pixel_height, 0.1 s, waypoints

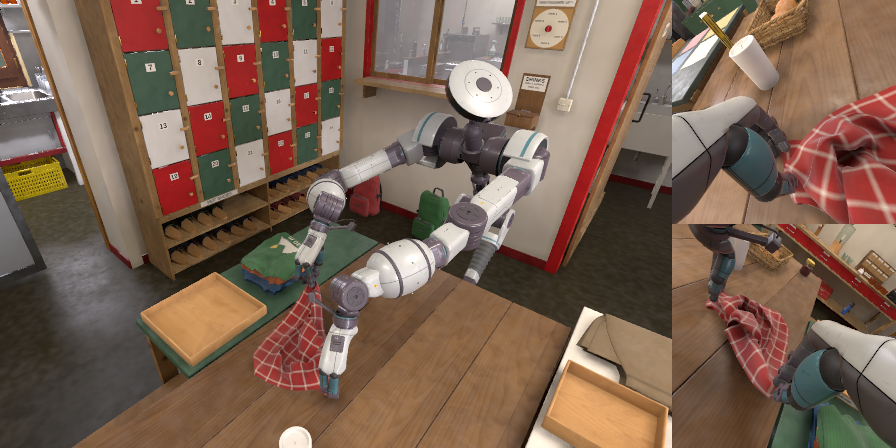R -71 790 978, 0 100 1, -61 1 -79, 0, tips 22 47 154, 31 64 155, 6 62 154. L 4 877 668, 3 99 14, 19 -14 97, 35, tips 21 -30 153, 30 -85 155, 6 -86 154. Base. Camera 902, 1 51 86, 100 -2 0

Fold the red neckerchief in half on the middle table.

R310280110t501518494i499487495m500497498 L332378020501500500502t500501500i500495501m500499500 B500500500
